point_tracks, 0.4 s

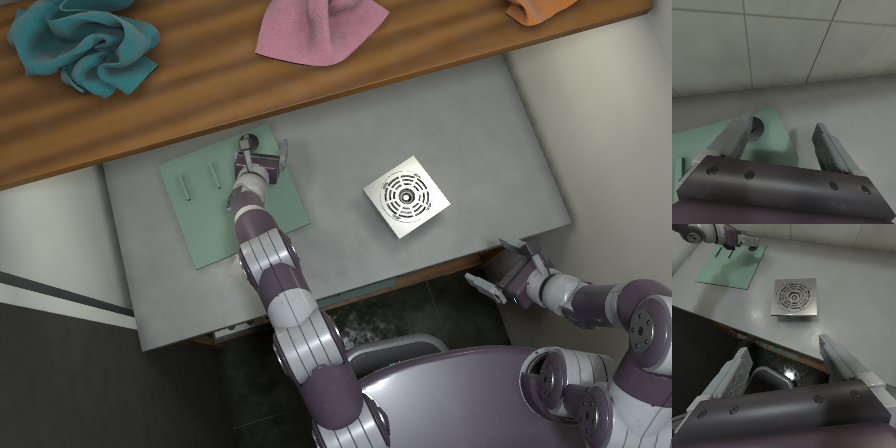R 304 74 1125, -49 -27 83, 69 -70 18, 94. L -169 -191 1360, 10 -67 74, 99 11 -3, 84. Base. Camera 1356, 0 -25 -97
0: (536.4, 282.1, 1.026)
1: (470.2, 281.2, 1.115)
2: (507.0, 240.0, 1.136)
10: (254.5, 173.3, 1.271)
11: (286.1, 145.4, 1.359)
12: (243.2, 140.8, 1.362)
base: (0.000, 0.000, 0.000)

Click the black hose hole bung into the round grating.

0: (536.1, 282.0, 1.026)
1: (469.9, 281.1, 1.115)
2: (506.7, 239.9, 1.136)
10: (238.1, 168.7, 1.287)
11: (266.9, 139.3, 1.375)
12: (224.1, 138.2, 1.376)
